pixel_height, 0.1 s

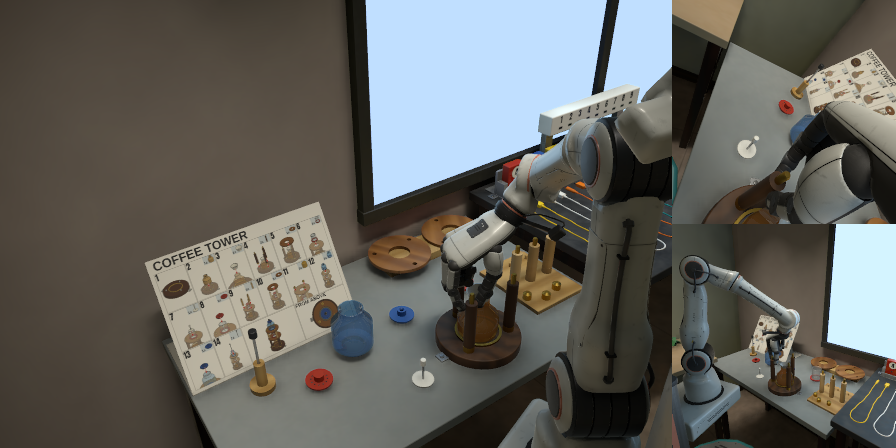R 221 781 946, -1 100 -1, -99 -1 -15, 7, tips 20 45 177, 23 83 178, 10 63 99, -14 59 88, -31 58 79. Base. Camera 935, -4 52 85, 100 7 0

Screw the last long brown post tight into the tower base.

R468301155500500500508t502495500i499506500m500500500r500500500l500500500 B500500500
